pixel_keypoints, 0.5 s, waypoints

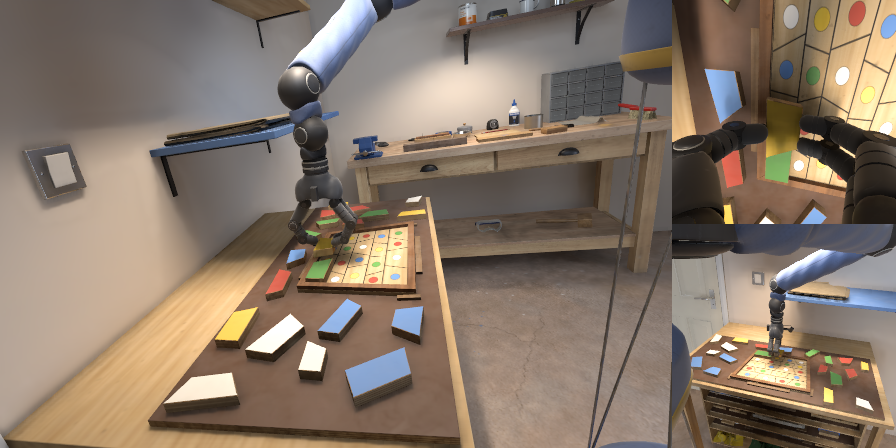R -25 48 861, 12 94 33, 98 -5 -20, 35, tips 0 -31 159, 15 27 161, -15 27 160. Base. Camera 388, -16 -93 -32

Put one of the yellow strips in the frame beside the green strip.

R484457508482527507498527509t500506497i500495498m500495498 B500500500
